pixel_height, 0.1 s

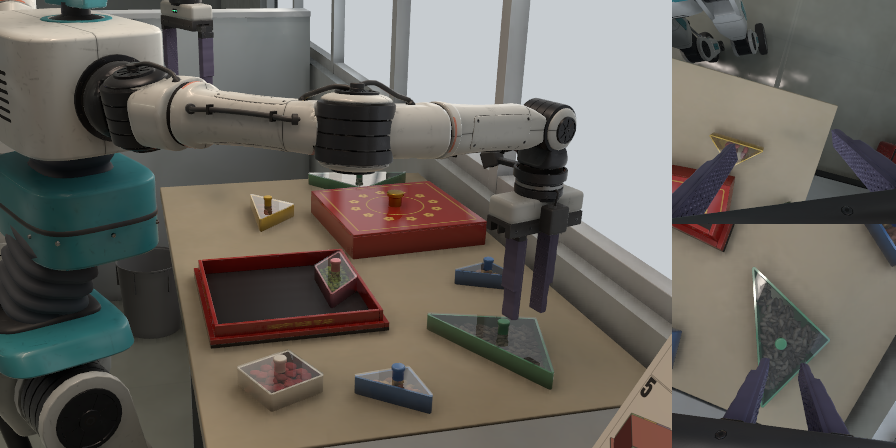R 272 512 1073, -1 100 0, 86 1 51, 40. L -292 338 1712, 0 100 0, -62 0 78, 128. Base. Camera 593, 1 35 94, 100 -2 0

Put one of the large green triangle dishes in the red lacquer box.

R528310074500500499500 L188086256 B500500500
